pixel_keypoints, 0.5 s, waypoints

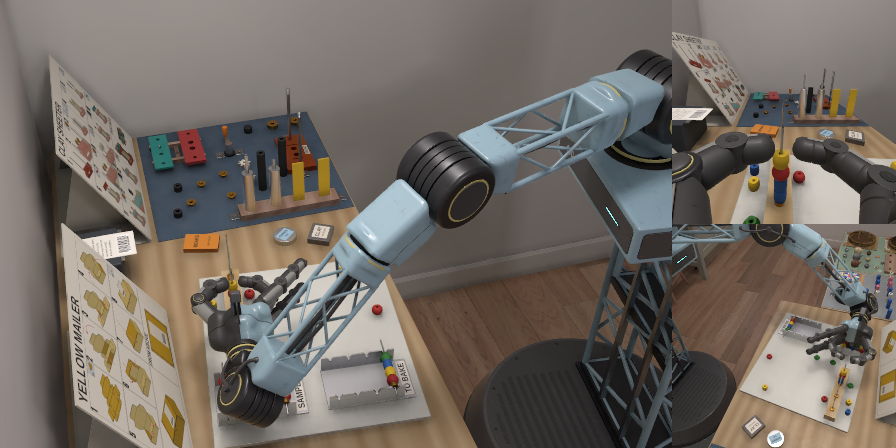R -189 104 1586, -19 -62 76, 98 -11 15, 15, tips 0 -21 158, 30 124 157, 0 18 160, -30 125 157. Camera 1228, 0 -77 -63

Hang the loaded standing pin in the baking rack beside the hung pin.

R402638513388572513404569512t500500499i500500500m500500500r500500500
